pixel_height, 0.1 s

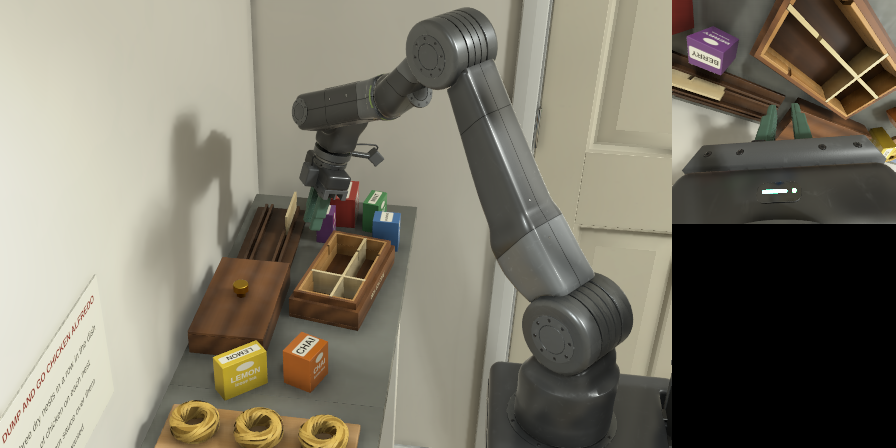R -40 939 1544, -26 96 -8, 38 3 -92, 20. Base. Camera 1051, 0 52 85, 100 0 0

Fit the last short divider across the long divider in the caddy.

R307210111505472494500 B500500500
